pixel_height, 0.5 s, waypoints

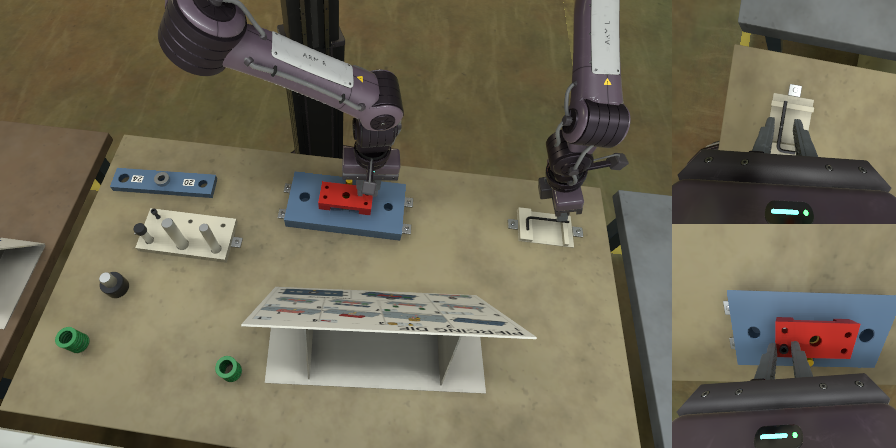R 64 828 518, 0 100 0, -100 0 2, 20. L 474 832 472, 34 94 -2, -6 0 -100, 26. Base. Camera 902, 0 89 47, 100 1 0

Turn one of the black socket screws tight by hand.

R367189075500377500500 L560208069500500500500 B500500500
